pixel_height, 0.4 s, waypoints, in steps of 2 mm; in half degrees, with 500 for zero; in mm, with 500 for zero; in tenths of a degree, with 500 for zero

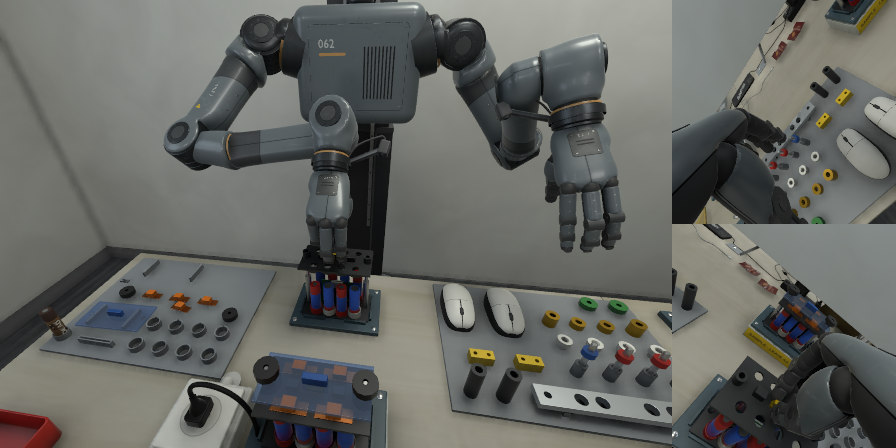R -3 311 419, 1 100 0, -16 0 -99, 1, tips 16 39 123, 24 56 125, 6 57 124, -14 43 57. L 356 245 410, 28 96 10, 21 -16 96, 96, tips 17 13 122, 29 -106 123, 6 -107 125, -18 -107 121. Base. Camera 1190, -1 52 85, 100 2 0

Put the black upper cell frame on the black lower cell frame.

R337256434500500500499t501509496i500494498m500496498r500500500 L562216473 B500500500
